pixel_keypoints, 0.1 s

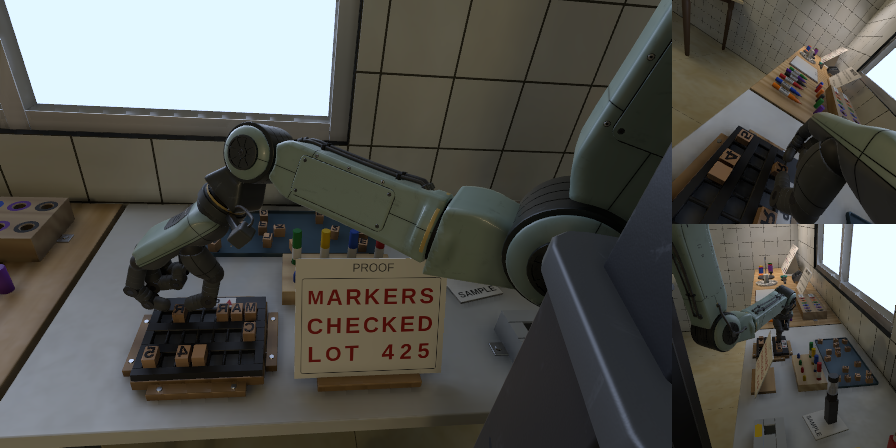R -225 121 582, -5 87 49, -100 -3 -6, 8, tips 22 37 129, 23 75 131, 9 53 81, -13 50 72. Base. Camera 470, 8 -84 -54

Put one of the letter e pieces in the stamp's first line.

R331518500355624500332624500t500499500i500502499m499500507r500499506 B500500500
